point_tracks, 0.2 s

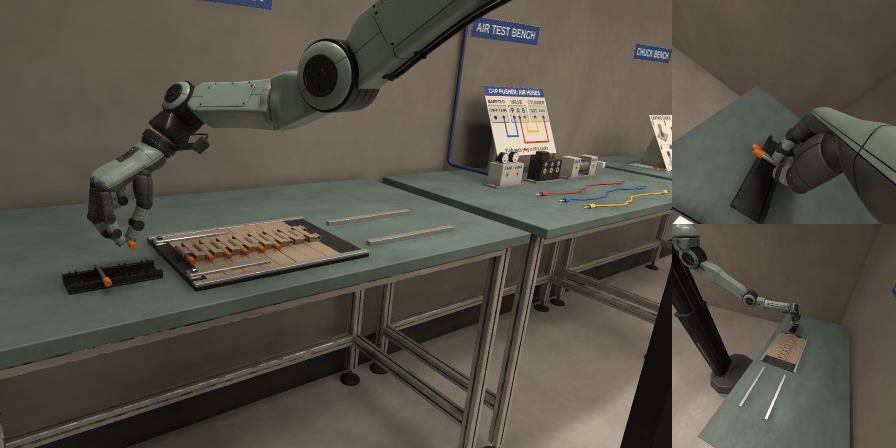R -383 18 923, -9 96 28, -81 9 -59, 2, tips 19 44 148, 31 65 150, 8 66 150, -13 52 67. Camera 403, 7 -95 -30
0: (120.9, 167.2, 0.890)
1: (128.6, 232.2, 0.929)
2: (116.0, 233.5, 0.917)
3: (0.019, 0.044, 0.148)
4: (0.031, 0.065, 0.150)
5: (0.008, 0.066, 0.150)
6: (-0.013, 0.052, 0.067)

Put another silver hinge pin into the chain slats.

0: (128.4, 167.6, 0.896)
1: (135.9, 232.3, 0.935)
2: (124.1, 233.5, 0.923)
3: (0.020, 0.053, 0.146)
4: (0.030, 0.059, 0.148)
5: (0.008, 0.061, 0.148)
